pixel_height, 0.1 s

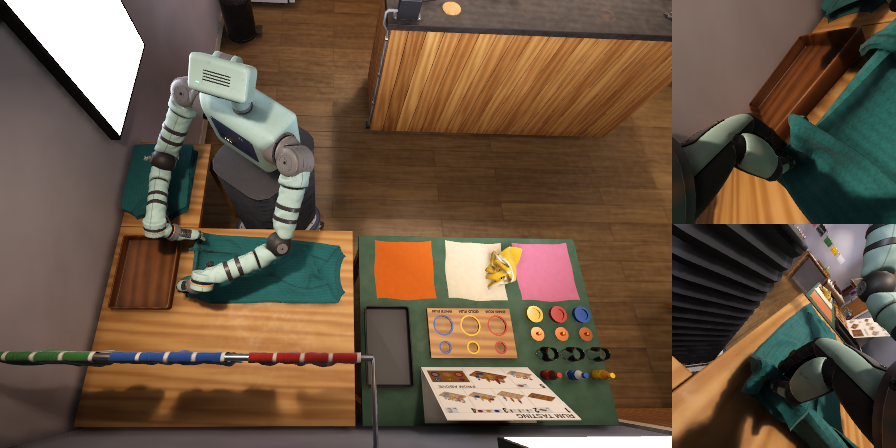R -499 1422 486, 1 100 0, 100 -1 0, 2, tips 14 34 103, 18 49 105, 4 49 104. L -497 1425 283, 1 100 -6, 100 -1 -1, 2, tips 12 -35 102, 14 -50 104, 4 -49 104. Base. Camera 1495, 4 93 37, 100 -4 0

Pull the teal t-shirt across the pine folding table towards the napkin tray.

R197238079500500501498t502525487i498481491m500491496 L191289076500500501498t505477488i503517493m500508497 B500500500
